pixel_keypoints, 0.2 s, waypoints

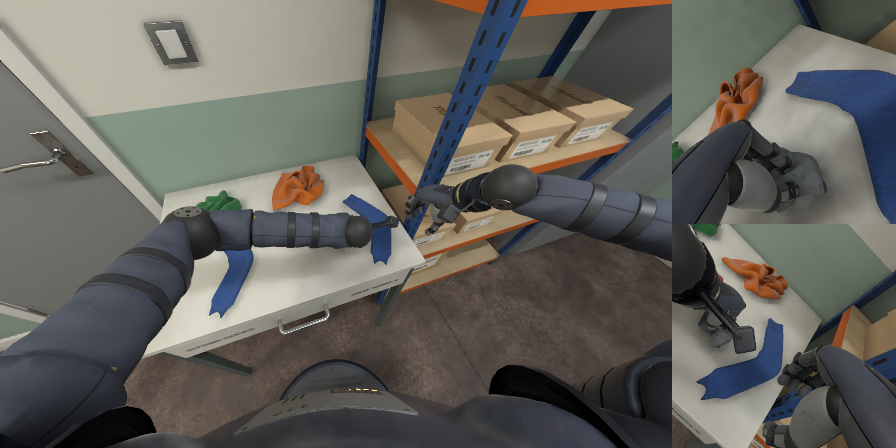R 214 -5 568, 0 62 79, -50 -68 53, 44, tips 15 17 124, 21 76 125, 4 76 125, -13 77 122, -27 79 109. L 26 43 705, -1 58 82, 28 79 -55, 5, tips 15 -34 126, 21 -54 127, 4 -55 126, -13 -52 122, -28 -53 109. Base. Head -5 52. Camera 1408, 0 -62 -79

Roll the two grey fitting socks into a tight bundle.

R599443502593510498573481505t500500500i500500500m500501499r500501500l500500500 L510485507509524507507517500t501483495i499510497m501504499r500505499l500505500 B500500500 E500500
